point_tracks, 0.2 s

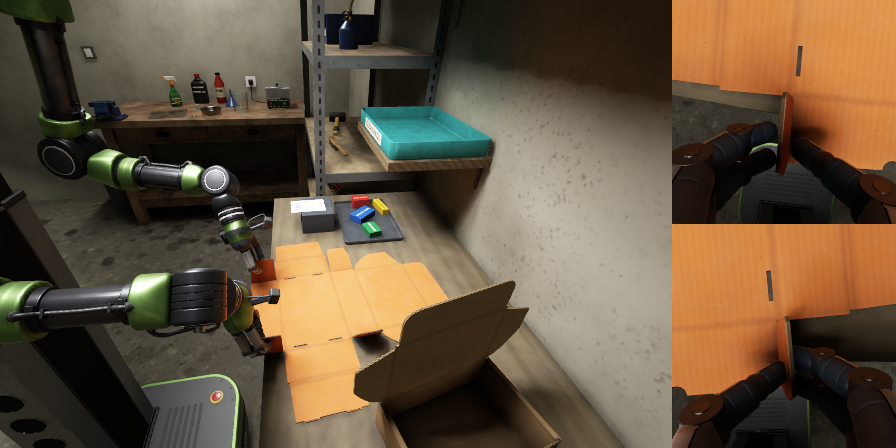R -153 239 627, 26 77 58, 23 54 -81, 0, tips 0 -5 145, 12 10 146, -12 9 146. L -207 113 819, 25 78 58, 23 53 -82, 10, tips 0 14 145, 12 -14 147, -12 -13 146. Base. Camera 599, 1 -84 -55
0: (233.7, 304.0, 0.557)
1: (260.0, 336.4, 0.635)
2: (260.3, 344.7, 0.618)
3: (0.000, -0.005, 0.145)
4: (0.012, 0.010, 0.146)
5: (-0.012, 0.009, 0.146)
10: (237.5, 231.0, 0.750)
11: (257.3, 268.9, 0.807)
12: (257.1, 261.7, 0.831)
13: (0.000, 0.014, 0.145)
14: (0.012, -0.014, 0.147)
15: (-0.012, -0.013, 0.146)
base: (0.000, 0.000, 0.000)

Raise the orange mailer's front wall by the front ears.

3: (0.000, 0.013, 0.134)
4: (0.012, -0.005, 0.140)
5: (-0.012, -0.005, 0.140)
10: (237.5, 231.0, 0.750)
11: (257.3, 269.5, 0.805)
12: (257.0, 261.1, 0.833)
13: (0.000, 0.016, 0.145)
14: (0.012, -0.016, 0.147)
15: (-0.012, -0.015, 0.146)
